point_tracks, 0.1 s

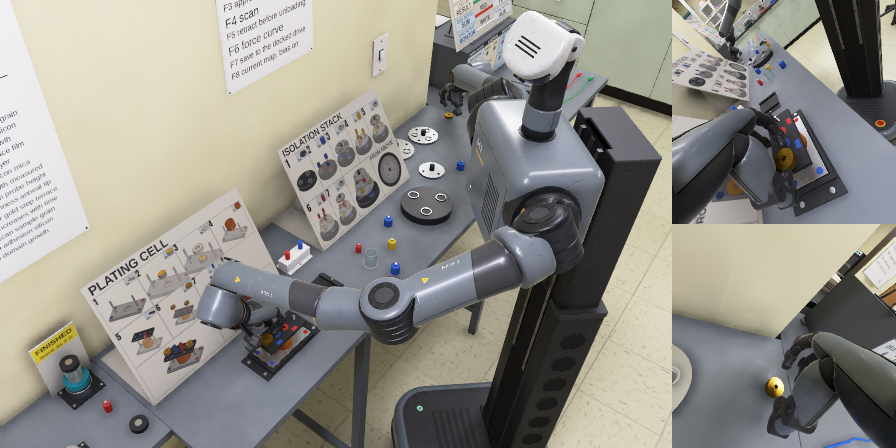R 399 -396 2149, -1 75 67, -33 -63 70, 24, tips 17 19 108, 26 74 109, 6 44 75, -13 40 67. L -156 256 1374, 0 75 66, -56 55 -63, 17, tips 17 -23 108, 26 -67 109, 6 -45 63, -14 -42 57. Base. Camera 1167, 0 -75 -67
0: (454.4, 77.9, 2.069)
1: (452.6, 112.2, 2.134)
2: (446.9, 106.0, 2.164)
3: (0.017, 0.019, 0.108)
4: (0.026, 0.074, 0.109)
5: (0.006, 0.044, 0.075)
6: (-0.013, 0.040, 0.067)
10: (260.5, 302.3, 1.294)
11: (259.3, 343.8, 1.362)
12: (269.8, 332.9, 1.385)
13: (0.017, -0.023, 0.108)
14: (0.026, -0.067, 0.109)
15: (0.006, -0.045, 0.063)
16: (-0.014, -0.042, 0.057)
base: (0.000, 0.000, 0.000)

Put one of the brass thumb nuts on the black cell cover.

0: (454.7, 77.8, 2.068)
1: (452.9, 112.1, 2.133)
2: (447.2, 105.9, 2.163)
5: (0.006, 0.044, 0.074)
6: (-0.013, 0.040, 0.066)
10: (260.1, 302.3, 1.289)
11: (261.1, 346.1, 1.353)
12: (267.1, 330.4, 1.385)
13: (0.017, -0.017, 0.108)
14: (0.027, -0.073, 0.109)
15: (0.006, -0.045, 0.070)
16: (-0.013, -0.040, 0.063)
